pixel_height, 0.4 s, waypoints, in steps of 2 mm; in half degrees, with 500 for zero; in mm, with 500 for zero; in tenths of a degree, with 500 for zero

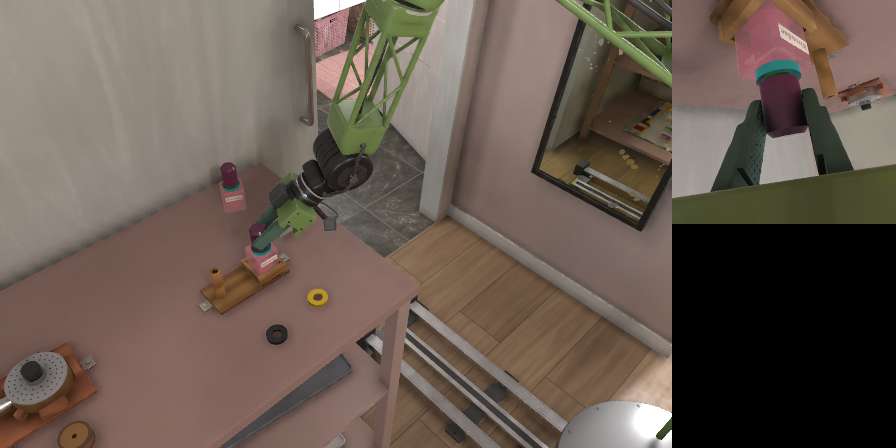R -159 742 735, -70 71 -12, 16 0 -99, 34. Base. Camera 1689, 0 69 72, 100 0 0

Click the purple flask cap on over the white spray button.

R255236476500500500466 B500500500
